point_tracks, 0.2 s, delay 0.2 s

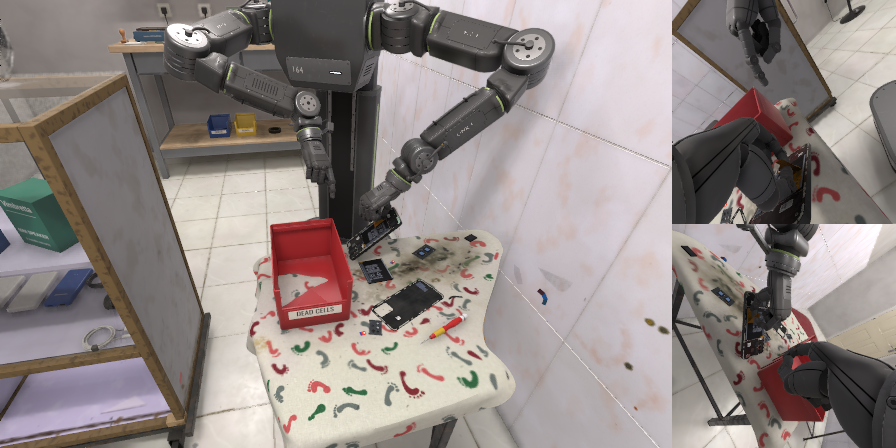R -45 -96 866, -13 86 49, 49 49 -72, 0, tips 28 66 79, 24 92 102, 4 34 54, -8 31 49, -18 32 46. L 92 -5 847, 0 83 56, 98 -12 17, 0, tips 13 -29 91, 17 -37 89, 6 -38 53, -9 -36 47, -19 -35 43. Camera 1127, 0 -83 -56
0: (322.8, 141.2, 0.806)
1: (316.1, 184.7, 0.873)
2: (319.5, 187.8, 0.858)
3: (0.028, 0.066, 0.079)
4: (0.024, 0.092, 0.102)
5: (0.004, 0.034, 0.054)
6: (-0.008, 0.031, 0.049)
7: (-0.018, 0.032, 0.046)
10: (373.9, 178.9, 0.780)
11: (374.8, 220.8, 0.849)
12: (367.3, 221.7, 0.845)
13: (0.013, -0.029, 0.091)
14: (0.017, -0.037, 0.089)
15: (0.006, -0.038, 0.053)
16: (-0.009, -0.036, 0.047)
17: (-0.019, -0.035, 0.043)

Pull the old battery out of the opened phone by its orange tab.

0: (322.8, 141.2, 0.806)
1: (316.1, 184.7, 0.873)
2: (319.6, 187.8, 0.858)
3: (0.028, 0.066, 0.080)
4: (0.025, 0.092, 0.101)
7: (-0.018, 0.032, 0.045)
10: (374.2, 191.6, 0.841)
11: (374.9, 229.7, 0.910)
12: (367.9, 230.5, 0.907)
13: (0.017, -0.055, 0.069)
14: (0.023, -0.016, 0.062)
17: (-0.018, -0.035, 0.043)
